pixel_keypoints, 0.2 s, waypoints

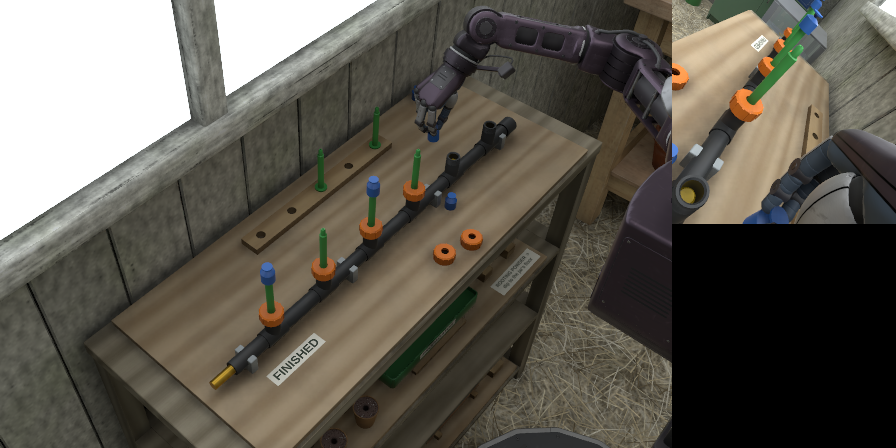R 182 -179 1456, -5 67 74, -78 44 -45, 7, tips 12 28 104, 20 46 105, 5 49 105, -9 34 50, -18 34 45. Base. Camera 1960, 1 -67 -74

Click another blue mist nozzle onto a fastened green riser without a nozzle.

R599264462592343463584349465t501509498i499494498m500496498r500501499l500500498 B500500500
